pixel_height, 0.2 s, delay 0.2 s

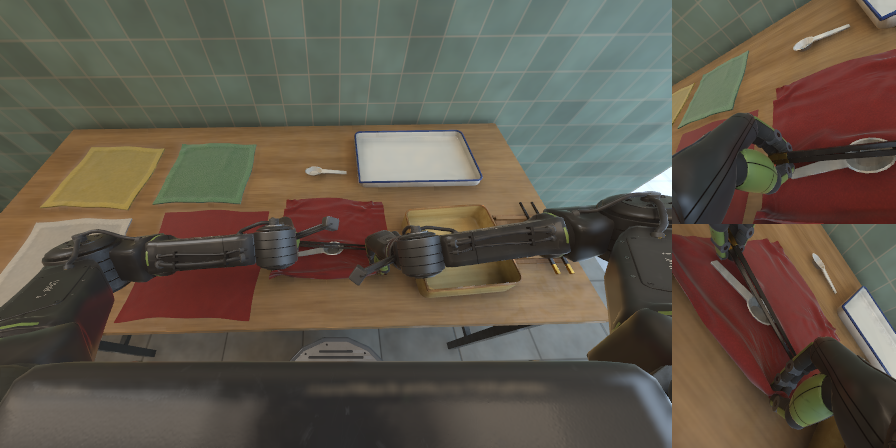R 102 565 240, 10 99 -12, -36 14 92, 0, tips 16 32 123, 23 45 124, 7 45 124, -10 43 56, -22 42 51. L -106 554 285, 9 100 -1, 39 -5 -92, 0, tips 15 -44 123, 24 -54 125, 6 -51 124, -10 -43 56, -22 -42 51. Base. Head 0 57. Camera 585, 0 84 54, 100 0 0

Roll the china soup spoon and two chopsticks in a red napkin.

R376265021t501513496i497494497m499495497r500500500l500500500 L295248027500500502500t501494498i499504499m500504499r500500500l500500500 B500500500
